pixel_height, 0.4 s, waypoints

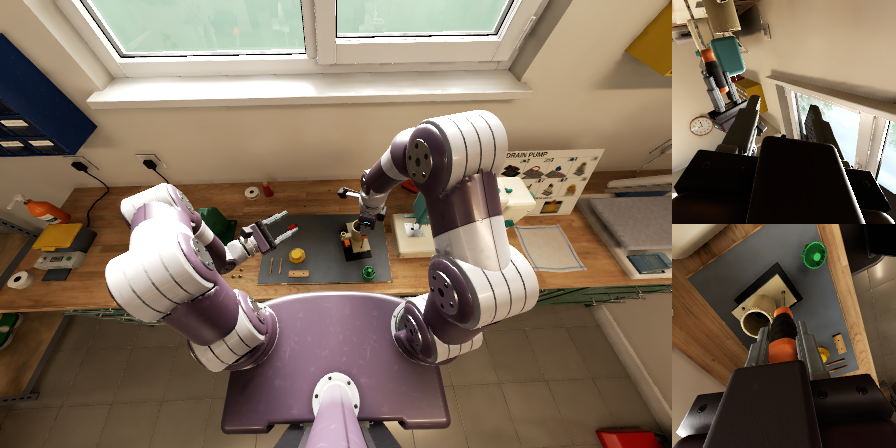R 98 636 372, 0 100 2, -27 2 -96, 29. L -153 626 381, 79 7 61, -56 -35 75, 54. Base. Camera 889, 0 86 52, 100 0 0

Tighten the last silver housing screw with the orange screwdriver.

R365225259501470500472 L288222263 B500500500
